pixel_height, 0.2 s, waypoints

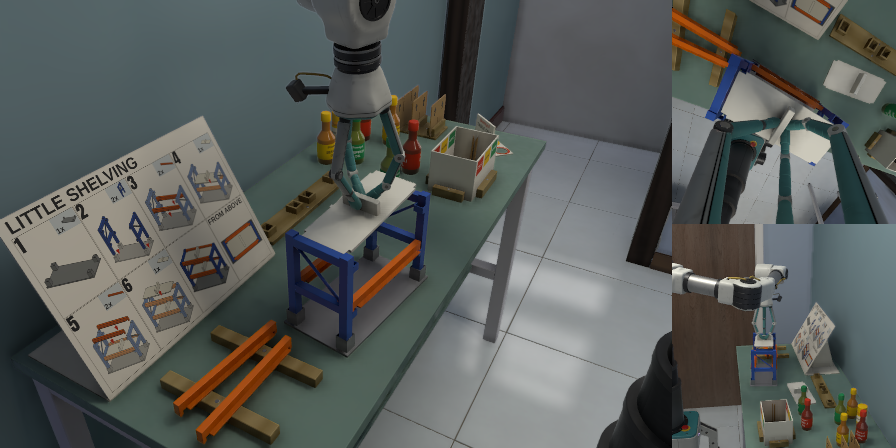R 38 443 750, 5 100 7, 58 -8 81, 5, tips 0 -13 199, 4 5 198, -5 5 198. Base. Camera 636, 0 55 84, 100 0 0

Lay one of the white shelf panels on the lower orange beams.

R360210172499500500495t500515495i489488494m511490494 B500500500
